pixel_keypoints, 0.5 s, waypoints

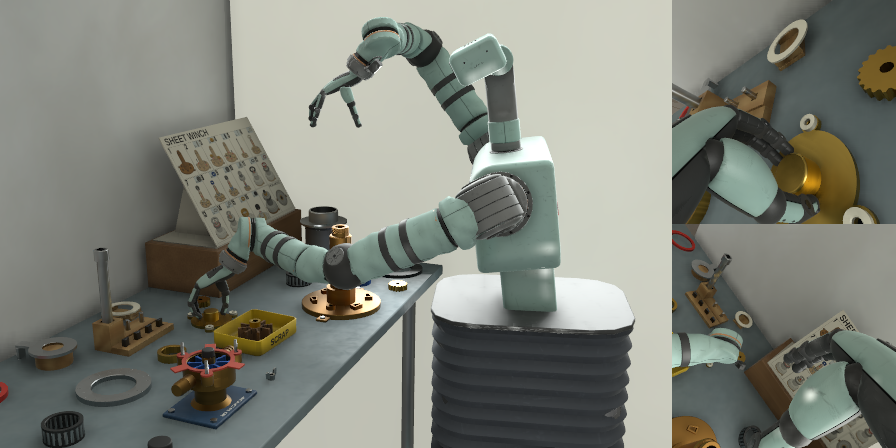R -1 -219 1683, 1 97 26, -98 -4 20, 81, tips 13 -10 103, 18 89 104, 3 90 105. L -282 198 1758, 1 97 26, 97 -7 22, 40, tips 13 -13 104, 18 -65 105, 3 -66 105. Base. Camera 667, -1 -97 -26

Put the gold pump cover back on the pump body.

R498264499521348500476347500 L372556500385631500365634501t500494500i500507500m500511500 B500500500
